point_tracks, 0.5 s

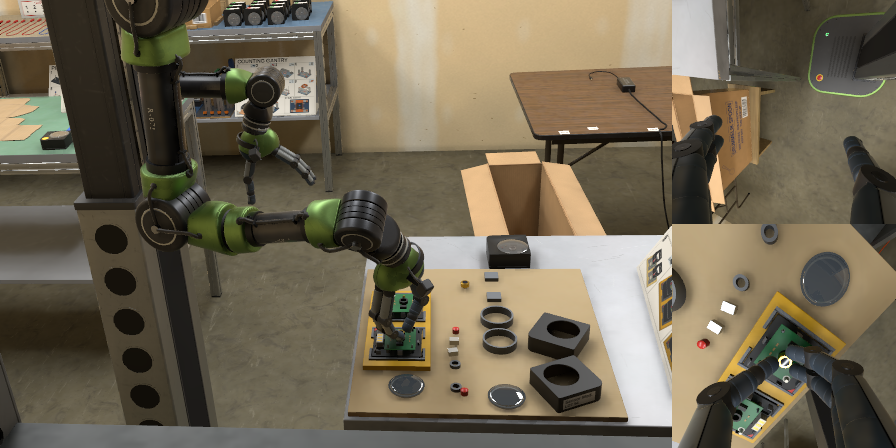R 109 175 1358, 6 90 44, -82 30 -50, 9, tips 0 -14 144, 12 11 145, -12 12 146. L -124 -81 1803, 39 84 38, -91 31 27, 126, tips 0 75 145, 12 -74 147, -12 -74 147. Base. Camera 1762, -6 -89 -45
0: (398.0, 264.7, 1.305)
1: (406.2, 323.9, 1.365)
2: (393.0, 330.0, 1.351)
3: (0.000, -0.014, 0.144)
4: (0.012, 0.011, 0.145)
5: (-0.012, 0.012, 0.146)
10: (256.3, 139.9, 1.758)
11: (250.6, 197.2, 1.823)
12: (308.9, 176.4, 1.783)
13: (0.000, 0.075, 0.145)
14: (0.012, -0.074, 0.147)
15: (-0.012, -0.074, 0.147)
base: (0.000, 0.000, 0.000)

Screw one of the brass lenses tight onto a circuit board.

0: (397.1, 264.8, 1.304)
1: (400.1, 323.1, 1.367)
2: (399.2, 329.9, 1.350)
3: (0.000, -0.008, 0.142)
4: (0.012, 0.007, 0.145)
5: (-0.012, 0.005, 0.144)
10: (256.4, 139.9, 1.758)
11: (250.7, 197.3, 1.823)
12: (309.1, 176.4, 1.783)
